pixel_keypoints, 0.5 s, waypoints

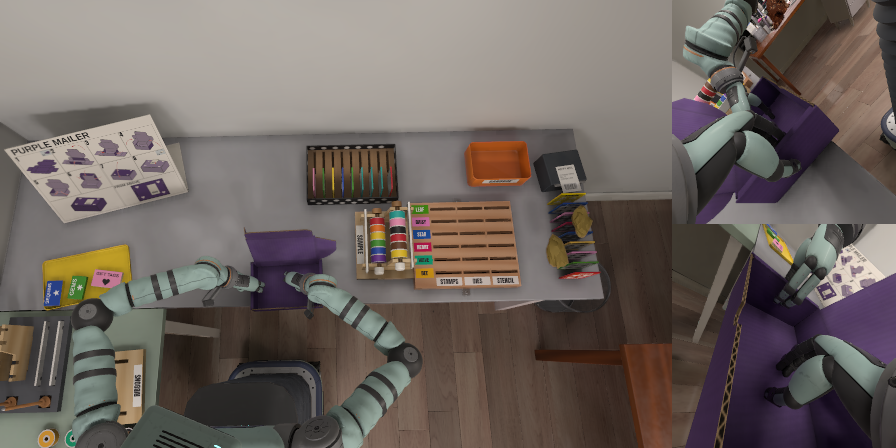R -127 191 1393, 0 28 96, -86 -50 14, 26, tips 13 19 104, 17 58 105, 3 58 105. L -254 199 1357, 1 27 96, -100 -5 3, 13, tips 12 -25 104, 18 -54 105, 4 -48 106. Base. Camera 2206, -1 -27 -96

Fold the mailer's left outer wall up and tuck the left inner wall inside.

R435568511445583510434572510t500501500i500501500m500500500 L387573508394582507401583507t505467484i499523491m501513493 B500500500
